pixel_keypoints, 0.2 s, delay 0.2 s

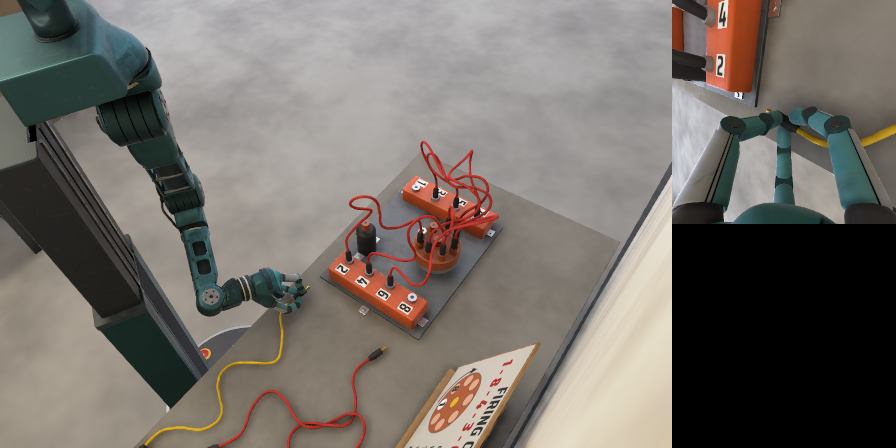R -100 181 1341, 63 23 74, -63 71 31, 12, tips 0 -12 152, 14 8 152, -13 8 151. Base. Camera 1180, -8 -64 -77

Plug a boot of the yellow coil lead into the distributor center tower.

R430584495465590500460598496t500500500i486493493m513493492 B500500500
